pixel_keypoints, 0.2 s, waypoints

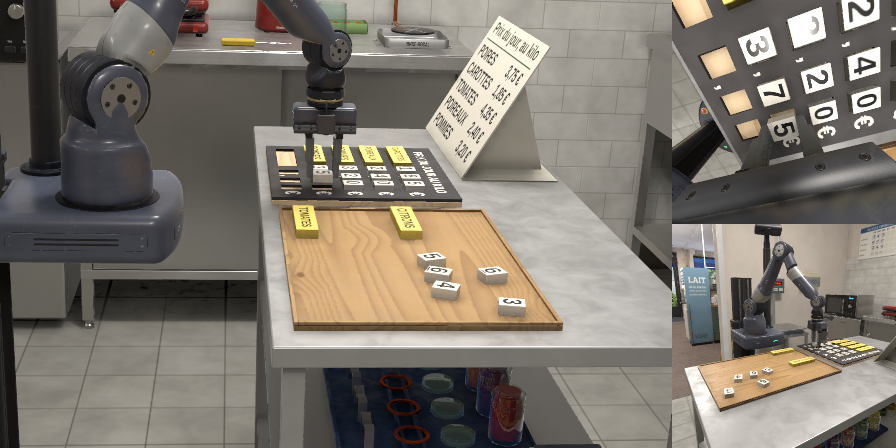R -24 -97 2027, -4 95 31, 100 1 9, 35. Base. Camera 594, 4 -95 -31

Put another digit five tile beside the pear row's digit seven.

R488323500474419500499420500 B500500501
